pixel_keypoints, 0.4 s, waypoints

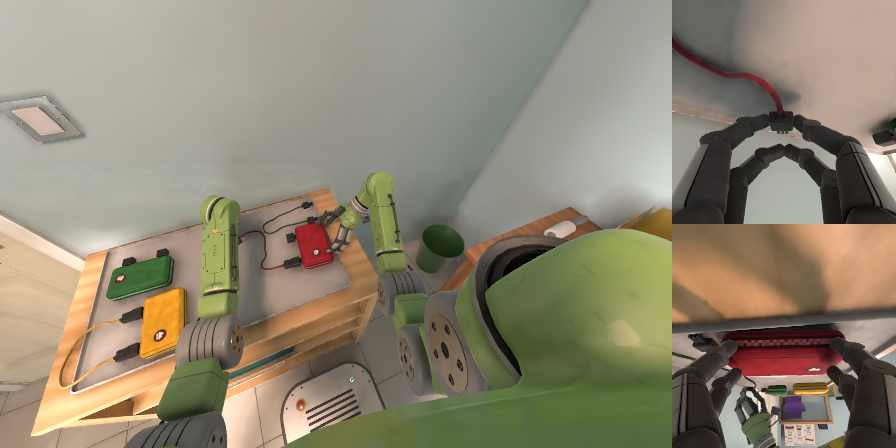R -28 43 784, -61 62 48, 30 75 -59, 104, tips 18 -60 147, 18 60 147, -18 59 146, -18 -59 146. L -409 13 801, -45 17 88, -68 58 -46, 22, tips 19 15 147, 18 -23 147, -18 -5 144, -18 7 144. Base. Head -22 52. Camera 699, 0 -62 -79

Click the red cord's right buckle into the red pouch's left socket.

R513484500486495504496540496t500500500i500500500m500500500r500500500 L386502485389507505397503491t500486494i500522492m500509496r500491496 B500500500
